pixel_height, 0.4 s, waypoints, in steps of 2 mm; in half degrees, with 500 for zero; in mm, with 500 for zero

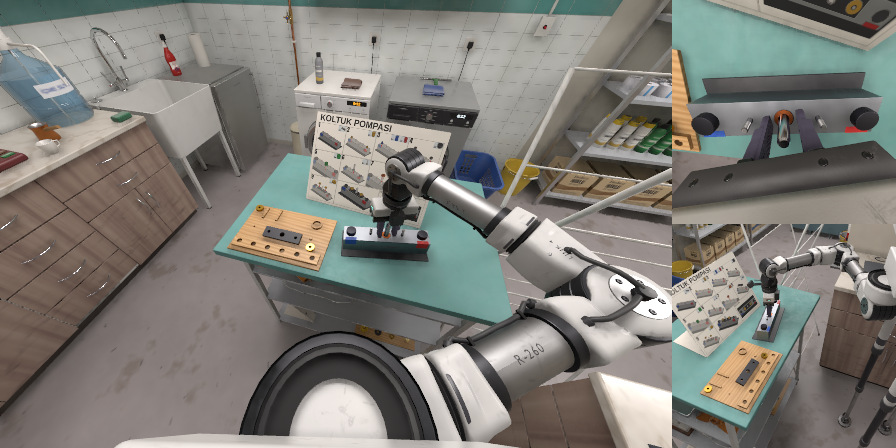R 148 505 413, 0 100 0, 99 0 12, 33. Camera 1455, 0 75 66, 100 0 0

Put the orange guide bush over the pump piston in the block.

R388224491500500500499
